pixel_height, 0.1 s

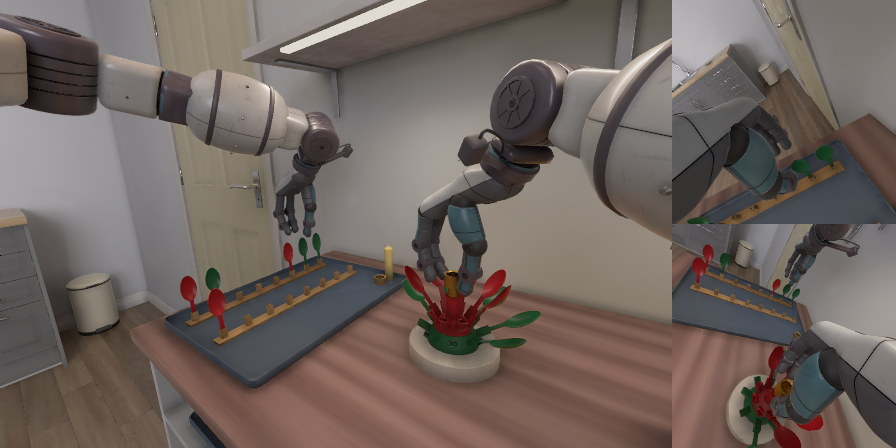R 155 194 453, 0 100 0, -38 0 92, 38, tips 21 29 153, 33 87 154, 9 87 154. L -110 194 819, 1 100 1, 76 0 -65, 37, tips 21 -29 153, 33 -87 154, 9 -87 154. Base. Camera 323, -2 23 97, 100 7 0

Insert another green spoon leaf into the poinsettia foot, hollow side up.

R452275130500500500492t500506500i501496500m500495500 L299231118500500500494t500496500i500504500m500504500 B500500500
